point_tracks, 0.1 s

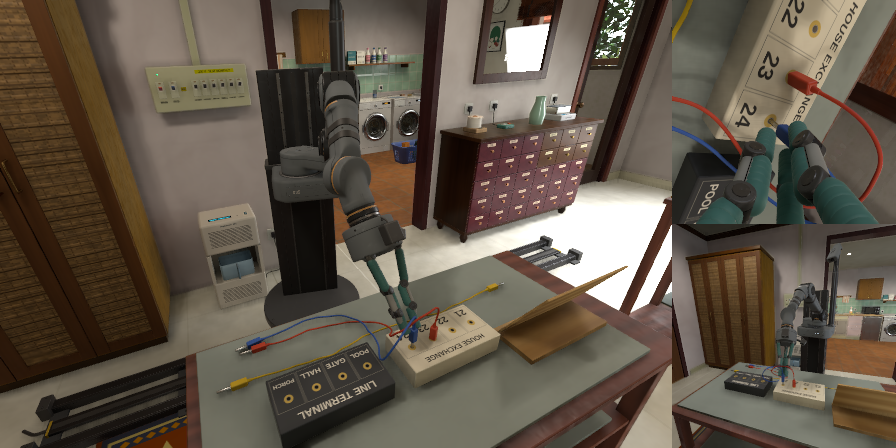R 129 182 583, 36 92 -12, 93 -37 0, 14. Base. Camera 521, -4 -90 -44
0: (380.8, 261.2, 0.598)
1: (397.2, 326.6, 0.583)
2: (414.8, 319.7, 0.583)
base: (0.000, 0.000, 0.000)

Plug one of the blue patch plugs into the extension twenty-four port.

0: (380.8, 263.4, 0.600)
1: (400.7, 327.3, 0.585)
2: (411.1, 323.2, 0.585)
